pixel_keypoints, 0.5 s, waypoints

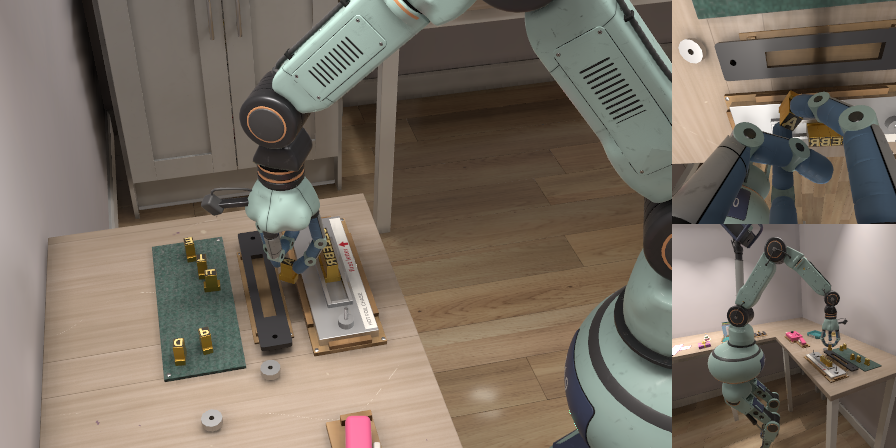R -69 55 1201, 0 77 64, 38 -60 71, 25, tips 0 28 102, 14 7 146, -15 7 146. Base. Camera 922, 0 -76 -65

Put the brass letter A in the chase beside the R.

R497450520500562524496541515t500500501i495499498m505499498 B500500500
